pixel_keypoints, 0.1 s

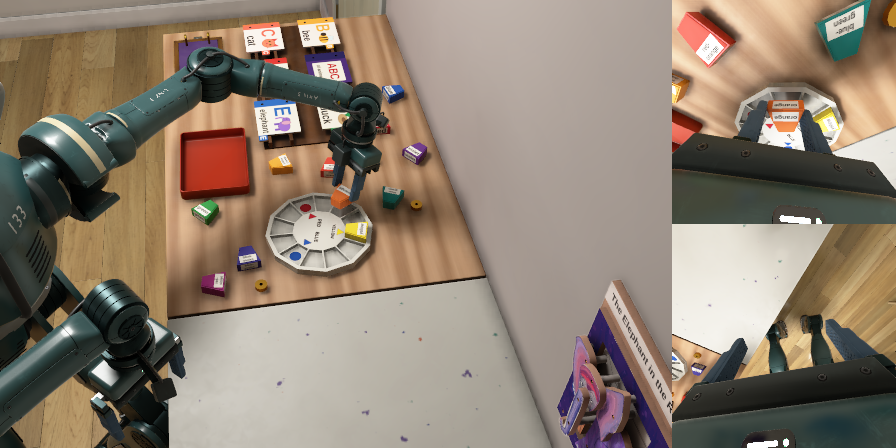R -264 247 1061, 0 68 73, -58 60 -55, 110. L 21 -76 1580, -17 75 63, 62 58 -53, 46. Base. Camera 1173, 0 -68 -73

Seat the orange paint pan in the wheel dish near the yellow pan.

R295689500 L520376502518458502500435500 B500500500
